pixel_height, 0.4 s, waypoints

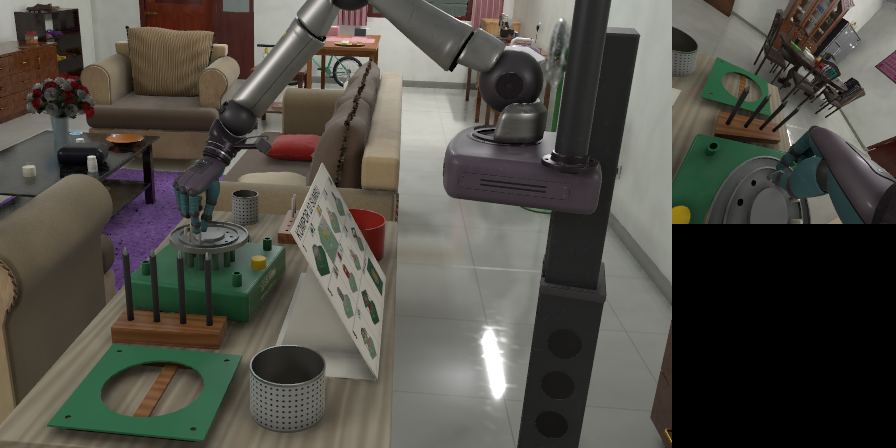R -258 500 1321, -5 100 -4, -60 -6 -80, 0, tips 16 38 125, 17 55 126, 6 44 65, -10 42 57, -22 42 52. Base. Camera 666, 1 35 94, 100 -3 0

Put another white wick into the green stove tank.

R199230154500500500500t502509497i501490497m500500500r500500501l500500500 B500500500
